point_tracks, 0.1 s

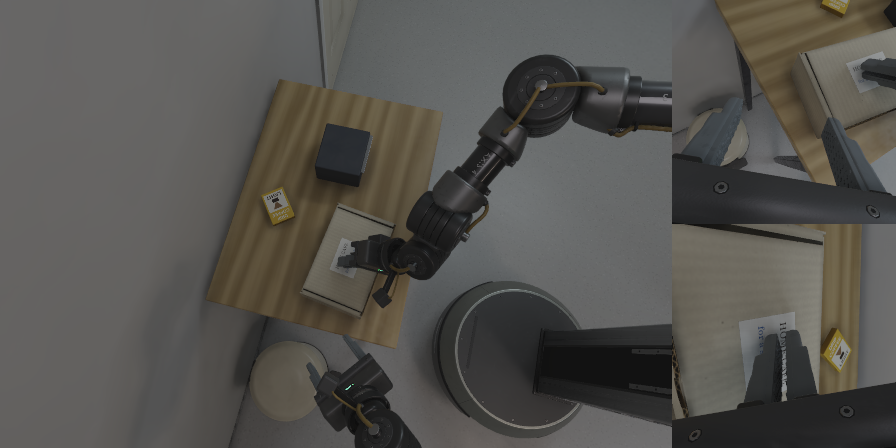R 21 82 868, -65 15 75, -75 -26 -60, 6. L -9 234 720, -38 -30 88, 80 -58 15, 70. Base. Camera 953, -2 -28 -96
0: (386.5, 256.5, 0.779)
1: (349.2, 262.5, 0.876)
2: (340.3, 260.0, 0.860)
10: (359.4, 401.2, 0.615)
11: (350.3, 339.3, 0.727)
12: (309.7, 371.2, 0.714)
base: (0.000, 0.000, 0.000)

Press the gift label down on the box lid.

0: (381.5, 253.7, 0.777)
1: (345.2, 260.2, 0.875)
2: (335.4, 257.5, 0.859)
10: (359.0, 400.6, 0.616)
11: (350.0, 339.0, 0.728)
12: (309.4, 370.8, 0.714)
base: (0.000, 0.000, -0.001)
